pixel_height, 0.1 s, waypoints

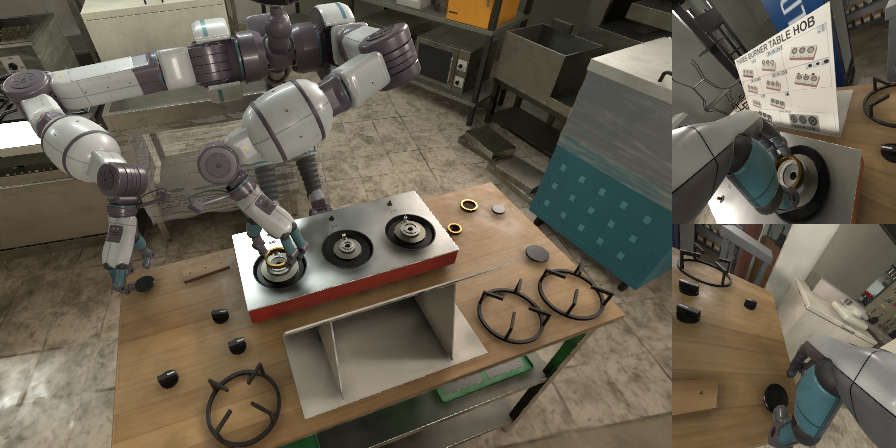R -519 782 613, 0 100 -1, -19 -1 -98, 32, tips 24 22 136, 24 94 137, 8 54 93. L -152 689 604, 0 100 2, -93 -1 36, 53, tips 21 -19 153, 34 -92 154, 9 -92 154. Base. Camera 817, -2 70 71, 100 2 0

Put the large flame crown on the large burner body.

R139276036500500500501t500500500i500500500m500500500 L277253128499501501485t501487499i499506499m500506499 B500500500
